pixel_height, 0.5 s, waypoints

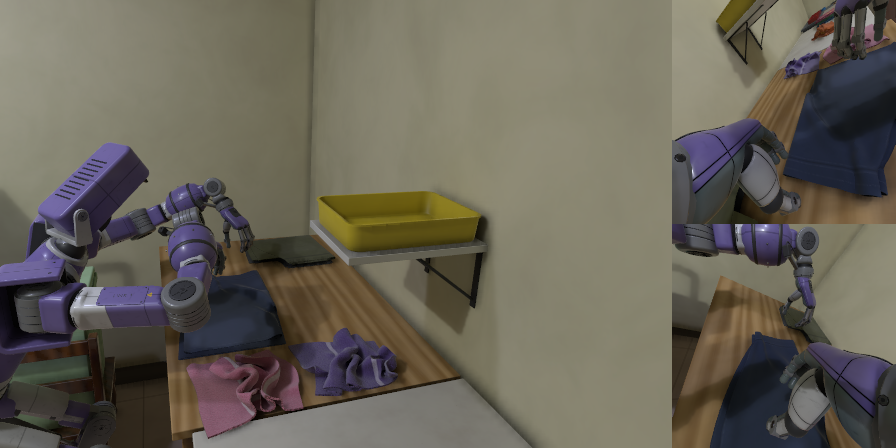R -357 598 1346, 0 100 1, 26 -1 97, 50, tips 15 15 124, 21 79 125, 4 79 125, -12 80 122. L -329 619 1643, 0 100 0, -87 0 50, 50, tips 15 -14 124, 21 -79 125, 4 -80 125, -13 -79 122. Base. Camera 731, 1 30 95, 100 -4 0

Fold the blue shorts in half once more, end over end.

R205273134t500500500i500500500r500500500 L235246113500500500499t500500500i500500500m500501500r500500500 B517508500
